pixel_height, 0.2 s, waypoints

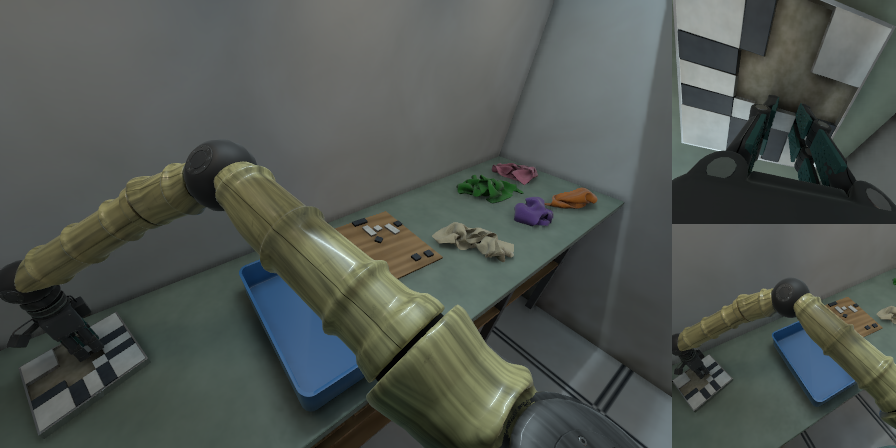R -614 665 393, -1 100 0, -76 -1 65, 25. Base. Camera 707, 0 60 80, 100 0 0

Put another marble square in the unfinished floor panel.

R086343041500500500494
